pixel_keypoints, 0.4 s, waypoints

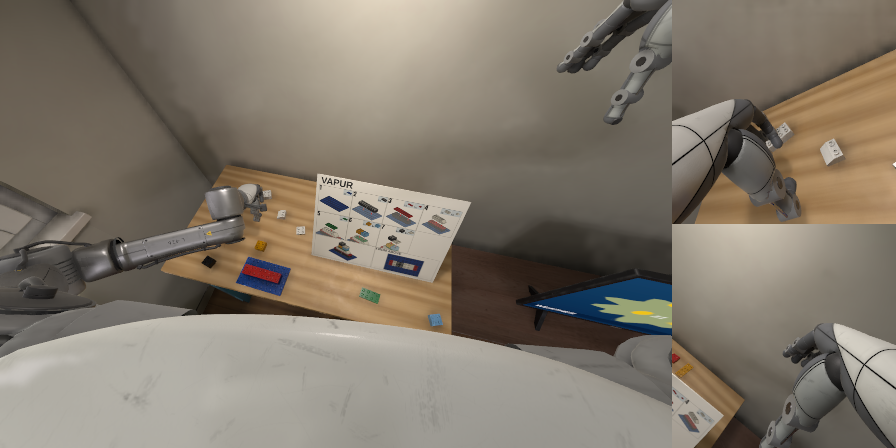R 360 -196 323, 2 48 87, 10 -87 48, 104, tips 9 -10 133, 25 112 135, 7 113 135, -11 113 131. L -265 -55 807, 3 47 88, 5 88 -47, 27, tips 15 -20 122, 16 -81 123, 7 -47 80, -11 -44 71. Base. Head 6 60. Camera 765, 0 -48 -88

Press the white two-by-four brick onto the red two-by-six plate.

R864121500 L412413592423454579423436582t500500500i500500500m500500500r500500499 B500500500
